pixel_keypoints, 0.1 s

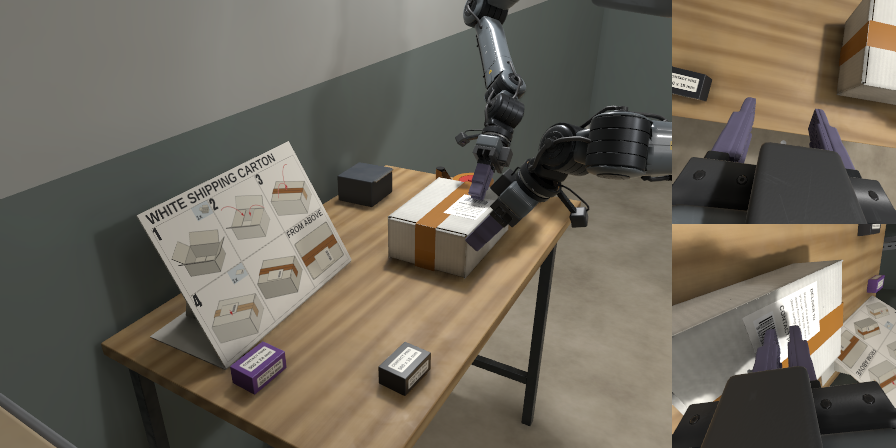R 319 -71 1311, -36 91 -19, -44 -35 -83, 13. L 254 15 994, -44 60 67, 57 -39 72, 60. Camera 659, -5 -90 -44

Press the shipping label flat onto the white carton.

R655385502641459502637450502 L692445501654498501637526501
